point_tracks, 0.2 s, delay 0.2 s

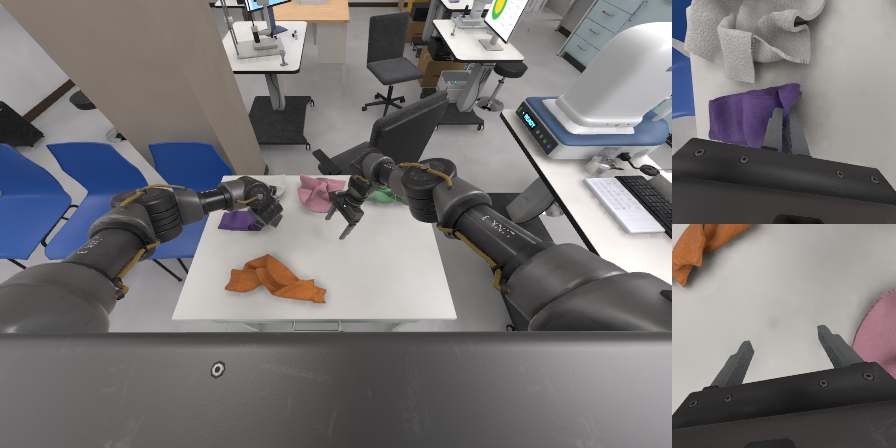R -2 9 826, -45 69 57, -53 -72 45, 88. L -283 -26 878, -35 8 93, 83 48 27, 7. Base. Camera 1554, 0 -53 -85
0: (350.3, 201.3, 0.758)
1: (342.6, 236.5, 0.802)
2: (326.9, 215.3, 0.850)
10: (264.5, 212.5, 0.766)
11: (265.9, 218.0, 0.881)
12: (259.7, 214.7, 0.874)
base: (0.000, 0.000, 0.000)

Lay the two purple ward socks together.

0: (350.2, 201.3, 0.758)
1: (342.5, 236.5, 0.802)
2: (326.8, 215.3, 0.850)
10: (253.7, 204.0, 0.739)
11: (262.2, 213.4, 0.856)
12: (255.8, 211.0, 0.854)
